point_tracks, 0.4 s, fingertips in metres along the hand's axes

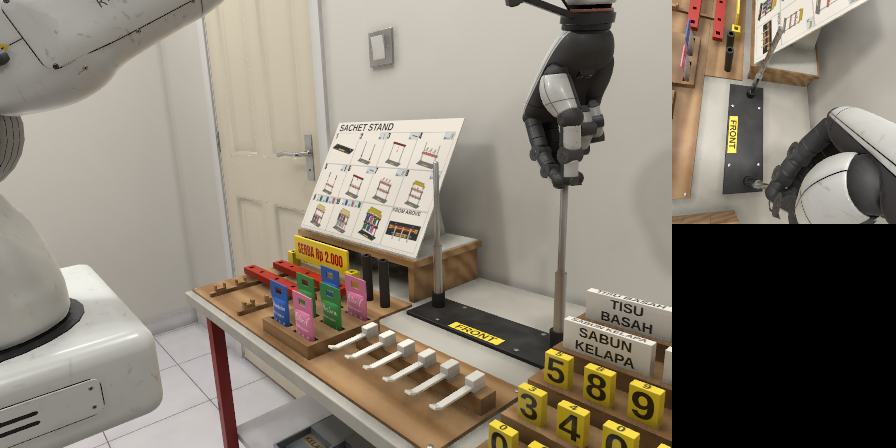R 322 -68 675, 7 97 -22, -3 22 97, 0, tips 21 61 174, 32 69 175, 8 69 173, -14 59 81, -31 58 73. Base. Camera 376, -7 -97 -22
0: (550.6, 95.6, 0.702)
1: (569.1, 171.8, 0.666)
2: (562.0, 176.4, 0.685)
3 thumb: (0.021, 0.061, 0.174)
4 index: (0.032, 0.069, 0.175)
5 middle: (0.008, 0.069, 0.173)
6 ring: (-0.014, 0.059, 0.081)
7 little: (-0.031, 0.058, 0.073)
base: (0.000, 0.000, 0.000)

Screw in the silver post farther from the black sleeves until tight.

0: (577.1, 92.8, 0.693)
1: (563.2, 171.0, 0.671)
2: (566.3, 175.2, 0.687)
3 thumb: (0.024, 0.086, 0.163)
4 index: (0.030, 0.063, 0.172)
5 middle: (0.008, 0.063, 0.170)
6 ring: (-0.014, 0.061, 0.080)
7 little: (-0.030, 0.059, 0.072)
